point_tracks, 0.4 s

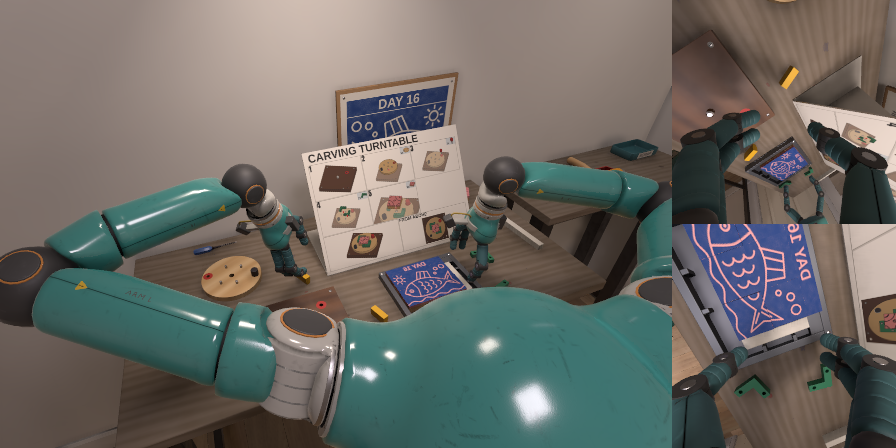R 296 81 859, -7 73 68, -8 -68 73, 80, tips 0 -49 145, 12 47 147, -12 49 147. L -76 64 794, 31 54 78, 15 -84 52, 52, tips 0 35 146, 12 -34 146, -12 -35 147. Base. Camera 1471, -4 -80 -59
0: (481.9, 219.9, 0.777)
1: (471.5, 275.5, 0.822)
2: (457.3, 242.6, 0.895)
3: (0.000, -0.049, 0.145)
4: (0.012, 0.047, 0.147)
5: (-0.012, 0.049, 0.147)
10: (274.2, 222.8, 0.700)
11: (302.4, 238.6, 0.813)
12: (295.7, 268.7, 0.775)
13: (0.000, 0.035, 0.146)
14: (0.012, -0.034, 0.146)
15: (-0.012, -0.035, 0.147)
base: (0.000, 0.000, 0.000)

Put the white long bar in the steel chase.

0: (507.9, 217.0, 0.775)
1: (471.9, 262.2, 0.834)
2: (479.7, 239.0, 0.891)
3: (0.000, -0.044, 0.145)
4: (0.012, 0.040, 0.147)
5: (-0.012, 0.039, 0.147)
10: (274.2, 222.8, 0.701)
11: (302.3, 238.7, 0.813)
12: (295.7, 268.7, 0.775)
15: (-0.012, -0.034, 0.147)
